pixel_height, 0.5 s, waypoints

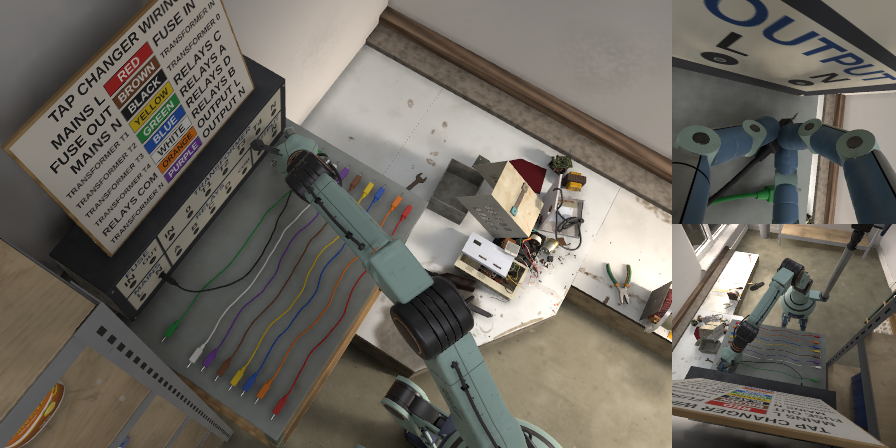R -18 1205 692, -18 72 68, 75 -35 56, 4, tips 0 -12 145, 3 2 141, -11 8 146. Base. Camera 1246, 7 92 39, 100 -7 0

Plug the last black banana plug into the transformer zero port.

R295164057501488501496t500510495i499499499m510485490 B500500500
